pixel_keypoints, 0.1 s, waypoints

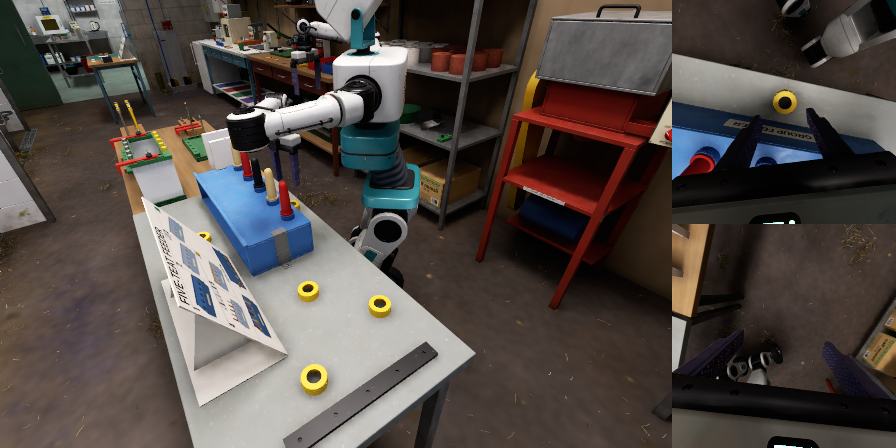R -134 -640 1566, 4 82 57, 67 -45 59, 128. L -169 -156 1153, 4 82 57, 81 31 -51, 72. Base. Camera 643, -4 -82 -57

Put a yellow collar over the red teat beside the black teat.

R469257501460303500482293501 L449404524464455524445445522 B500500500
